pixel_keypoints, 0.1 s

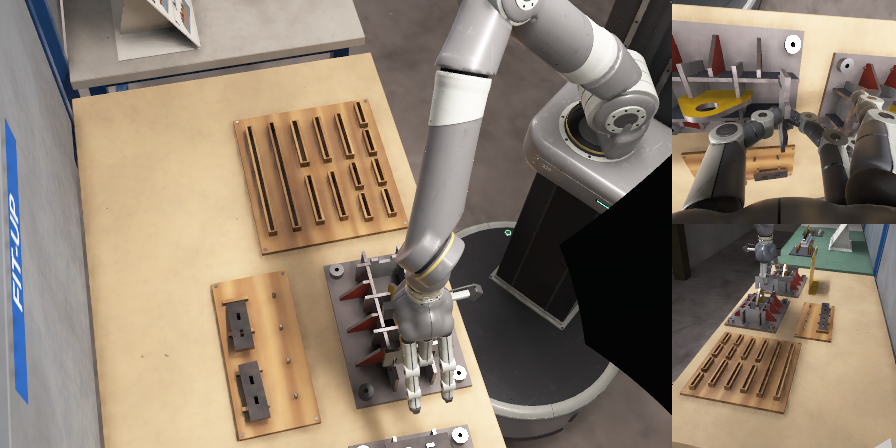R 139 216 1472, 0 63 78, 21 76 -61, 0, tips 0 -13 175, 30 95 176, 0 9 177, -30 107 171. Base. Camera 1477, 3 -53 -85

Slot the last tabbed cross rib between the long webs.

R583629502576677502579692502t500523488i500500500m500466480r500501499 B500500500
